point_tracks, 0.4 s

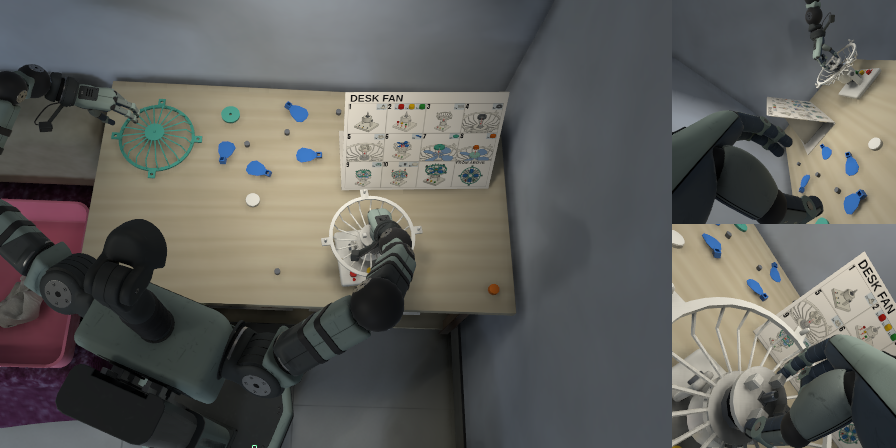R 91 20 1512, -5 37 93, -15 -92 36, 30, tips 13 8 105, 13 64 105, 5 37 52, -9 36 47. L -496 -243 1430, 34 35 87, -94 11 33, 52, tips 12 -7 104, 20 -72 105, 5 -72 105, -8 -34 55. Base. Camera 1580, 5 -36 -93
0: (377.8, 212.3, 1.401)
1: (373.8, 240.6, 1.503)
2: (370.4, 221.7, 1.521)
3: (0.013, 0.008, 0.105)
4: (0.013, 0.064, 0.105)
5: (0.005, 0.037, 0.052)
6: (-0.009, 0.036, 0.047)
10: (85.7, 91.1, 1.326)
11: (109.0, 121.2, 1.442)
12: (134.6, 116.0, 1.418)
13: (0.012, -0.007, 0.104)
14: (0.020, -0.072, 0.105)
15: (0.005, -0.072, 0.105)
16: (-0.008, -0.034, 0.055)
base: (0.000, 0.000, 0.000)

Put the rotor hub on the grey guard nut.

0: (377.2, 214.5, 1.414)
1: (372.8, 239.6, 1.519)
2: (370.4, 226.4, 1.531)
3: (0.015, 0.027, 0.103)
4: (0.014, 0.047, 0.102)
10: (85.7, 91.1, 1.326)
11: (109.0, 121.2, 1.442)
12: (134.7, 116.0, 1.419)
14: (0.020, -0.071, 0.105)
15: (0.005, -0.071, 0.105)
